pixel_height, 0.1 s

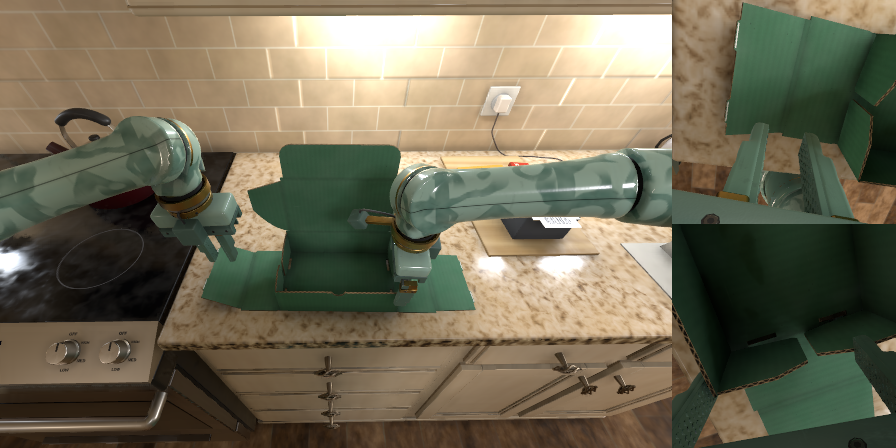R 115 441 308, 0 99 16, 6 -16 99, 103. L -201 396 314, 8 100 2, 100 -8 -2, 25. Base. Head 0 46. Camera 512, 0 72 70, 100 0 0

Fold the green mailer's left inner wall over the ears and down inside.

R396273061497500500499 L211252092510498497495 B500500500
